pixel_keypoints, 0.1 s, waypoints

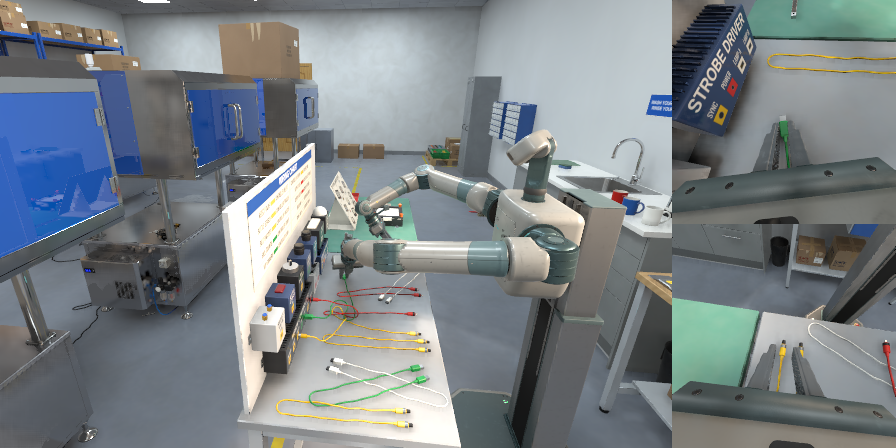R 289 121 1766, 61 76 21, -12 35 -93, 30. L 35 228 1623, -9 52 85, 99 -5 14, 15. Base. Camera 1623, 0 -94 -35

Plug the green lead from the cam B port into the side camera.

R544508500558533500558539500 L510545490509563490505563491 B500500500
